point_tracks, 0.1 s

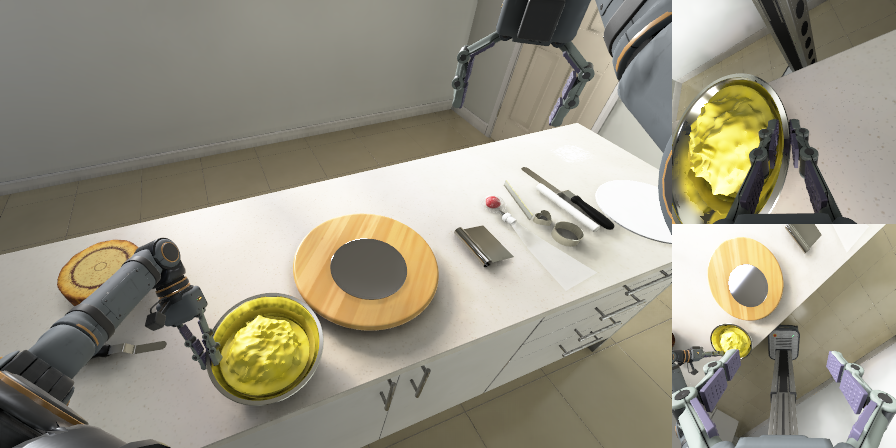R 219 -144 457, 0 71 70, 91 29 -29, 106. L -261 273 721, 40 91 12, -91 39 13, 14. Camera 1676, 0 -71 -70
0: (541.0, 7.4, 0.373)
1: (454.2, 103.6, 0.476)
2: (556.0, 122.6, 0.439)
10: (181.5, 304.7, 0.706)
11: (201.0, 358.8, 0.723)
12: (215.4, 353.2, 0.719)

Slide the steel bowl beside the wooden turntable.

0: (541.9, 7.7, 0.374)
1: (454.9, 103.5, 0.476)
2: (556.6, 122.7, 0.440)
10: (198.3, 306.8, 0.707)
11: (219.9, 359.9, 0.722)
12: (228.4, 356.8, 0.720)
